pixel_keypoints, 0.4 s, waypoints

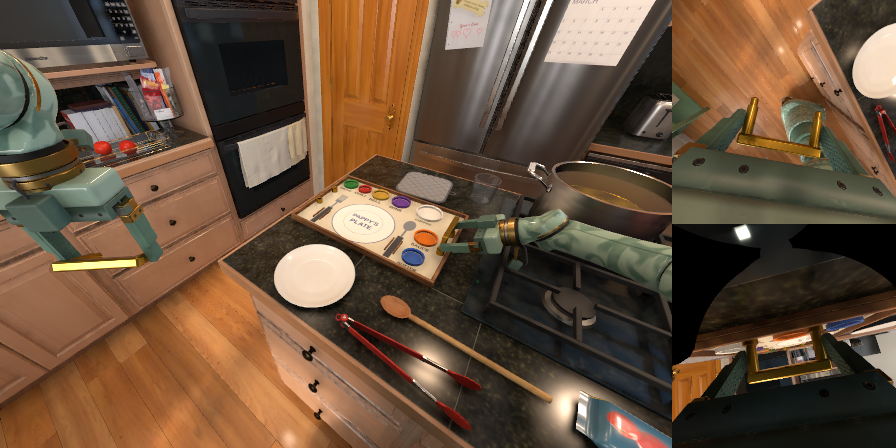R 318 33 684, -68 9 73, -59 51 -62, 103. L -317 42 351, 0 78 62, 100 -5 6, 103. Base. Head -4 39. Camera 503, 0 -78 -63

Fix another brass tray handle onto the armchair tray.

R664513503620498505606537498 L215429499317540499234546500 B500500500
